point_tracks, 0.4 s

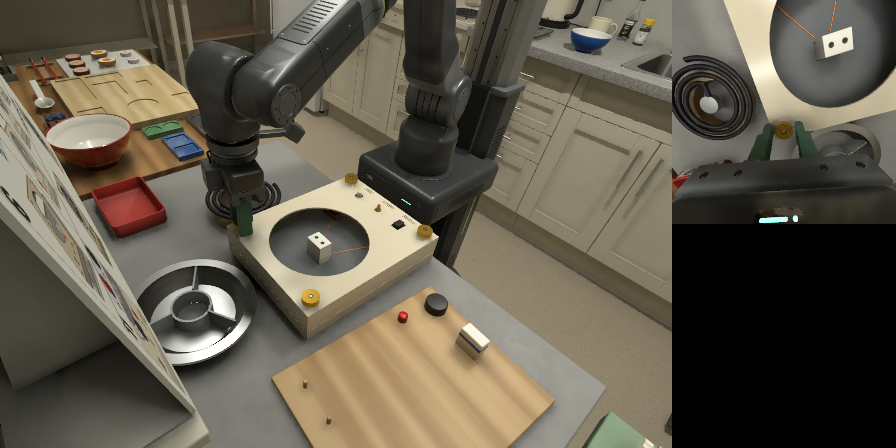R -150 -6 624, -8 76 65, 47 60 -65, 31. Base. Camera 1345, 8 -76 -65
0: (233.5, 153.1, 0.546)
1: (235.4, 210.1, 0.641)
2: (245.5, 229.3, 0.607)
base: (0.000, 0.000, 0.000)

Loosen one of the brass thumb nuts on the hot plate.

0: (232.8, 153.0, 0.547)
1: (249.2, 210.4, 0.642)
2: (230.0, 228.4, 0.606)
base: (0.000, 0.000, -0.001)
